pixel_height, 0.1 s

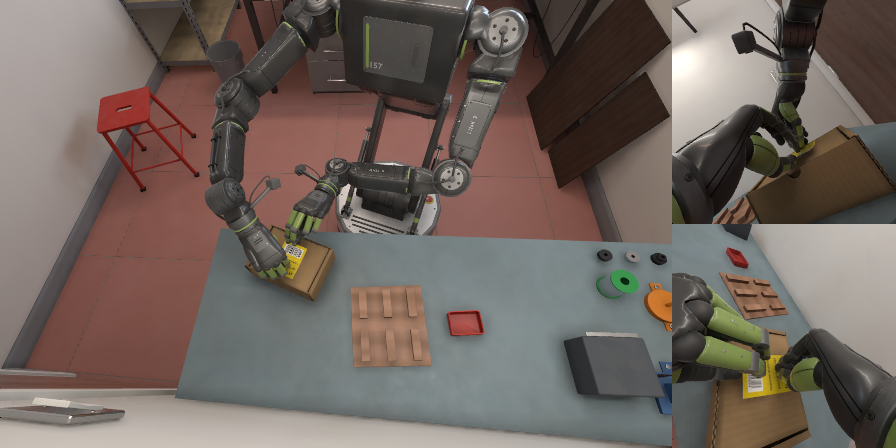R -189 731 273, 10 99 -7, 58 -11 -81, 0, tips 14 46 123, 20 52 126, 5 50 124, -13 51 121, -27 53 109. L -161 714 333, -38 50 -78, 21 86 46, 22, tips 15 -26 125, 24 -63 125, 7 -63 125, -10 -40 66, -21 -39 59. Base. Camera 813, -7 88 46, 100 8 0

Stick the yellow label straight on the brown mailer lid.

R283264078501500500500t504522488i499484493m500495498r500500500l500500500 L297233099500500500496t500495499i500500500m500500500l500500500 B500500500
